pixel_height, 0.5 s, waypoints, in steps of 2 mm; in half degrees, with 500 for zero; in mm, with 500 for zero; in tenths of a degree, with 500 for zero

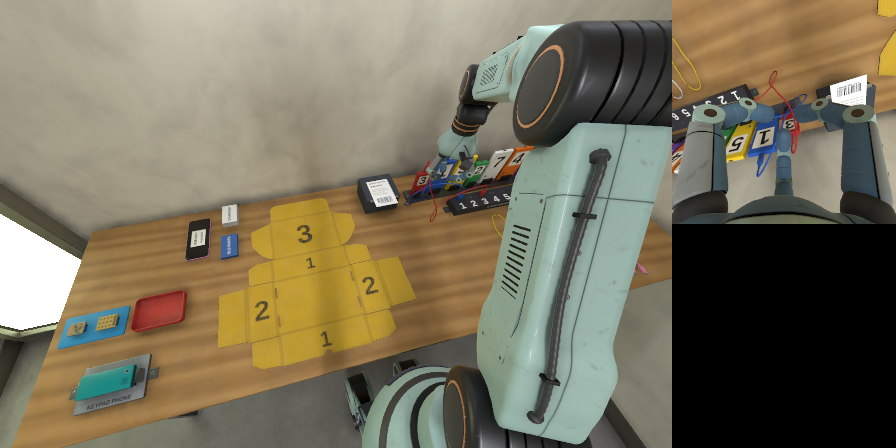R 306 517 533, 1 100 -3, -82 3 58, 25, tips 0 -21 133, 18 10 133, -18 10 133. Base. Camera 1509, 0 81 58, 100 0 0

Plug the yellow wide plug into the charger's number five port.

R479209476493610491501t500500500i501500500m499500500 B500500500
